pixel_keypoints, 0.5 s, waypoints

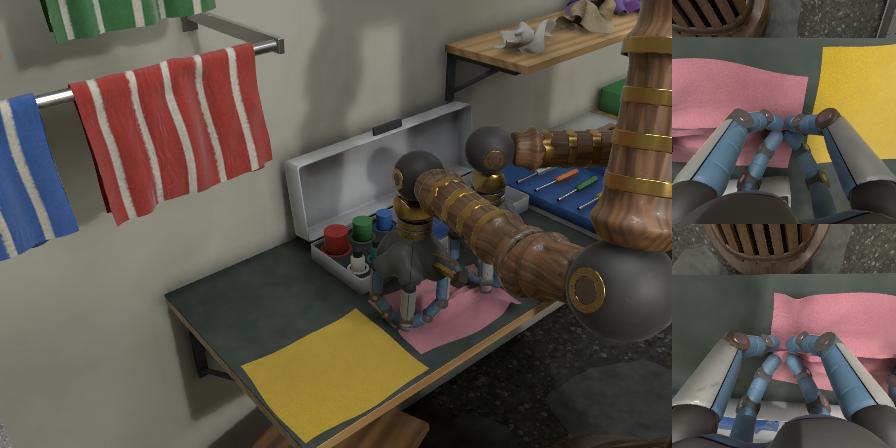R 286 107 1236, 10 83 56, -99 0 16, 20, tips 0 -22 178, 18 -1 177, 0 18 177, -23 0 179. L 126 171 1150, -2 88 48, -14 47 -87, 10, tips 0 14 175, 15 0 174, 0 -15 174, -14 0 175. Base. Camera 1541, -5 -85 -52

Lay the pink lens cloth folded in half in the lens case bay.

R647508500654584500636584500t500503501i500501502m501499502r504500501 L574558502568647506569637498t500492496i488500493m500513493r514500491 B500500500
